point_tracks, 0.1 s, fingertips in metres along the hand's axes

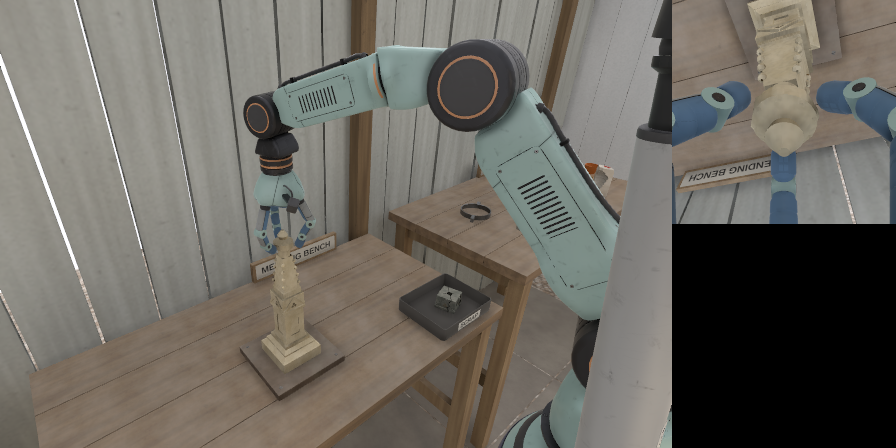R -106 33 804, 1 89 46, -99 -4 11, 47, tips 0 -31 146, 27 15 146, -28 16 147. Base. Camera 720, 0 -89 -46
0: (277.4, 183.9, 0.748)
1: (298.5, 240.3, 0.800)
2: (266.0, 238.7, 0.807)
3 thumb: (0.000, -0.031, 0.146)
4 index: (0.027, 0.015, 0.146)
5 middle: (-0.028, 0.016, 0.147)
base: (0.000, 0.000, 0.000)

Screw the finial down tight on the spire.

0: (277.2, 183.9, 0.749)
1: (298.3, 236.4, 0.814)
2: (265.7, 242.6, 0.794)
